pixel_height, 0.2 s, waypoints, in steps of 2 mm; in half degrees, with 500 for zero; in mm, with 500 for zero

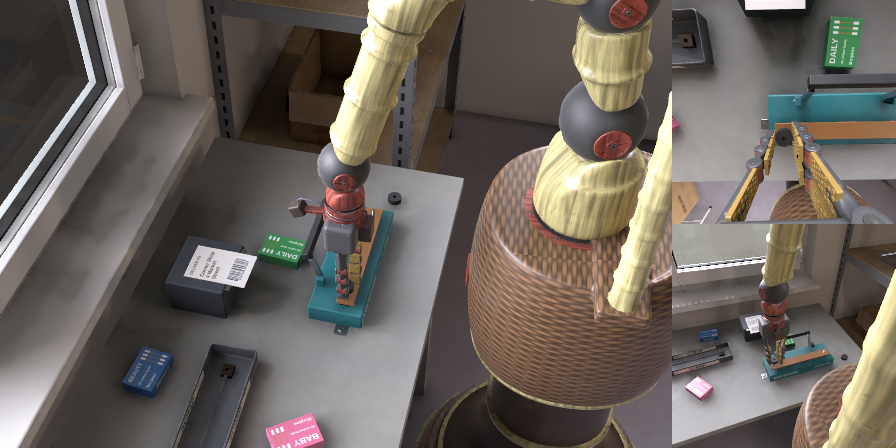R 0 1260 1060, 0 100 0, 23 0 97, 25. Camera 2098, -1 72 69, 100 1 0

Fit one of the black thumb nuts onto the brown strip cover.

R345282418500500500495
